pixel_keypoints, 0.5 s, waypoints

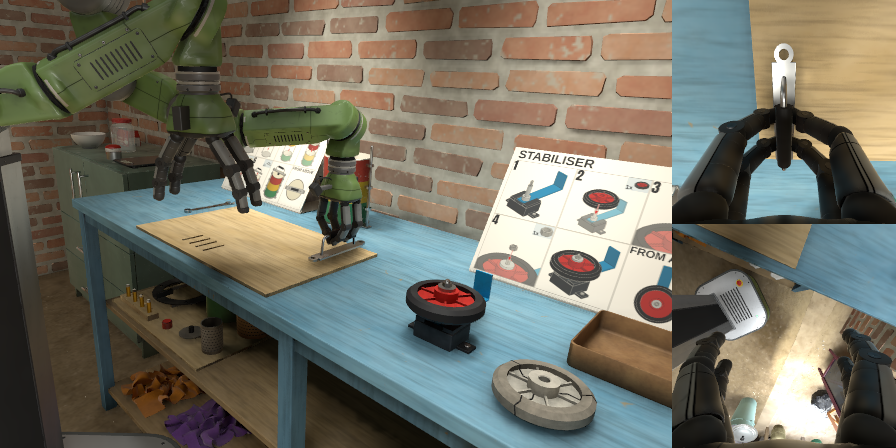R -195 -44 711, -2 94 34, 93 14 -33, 126, tips 18 -74 147, 18 74 147, -18 74 147, -18 -74 147. L 5 31 1050, -4 95 30, -72 -24 65, 0, tips 19 7 145, 18 -4 145, -18 -4 144, -18 5 144. Base. Camera 396, 4 -95 -29

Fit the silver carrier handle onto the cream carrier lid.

R365335501 L508387501501467500509469502t499501501i500498501m500498501r500500501 B500500500
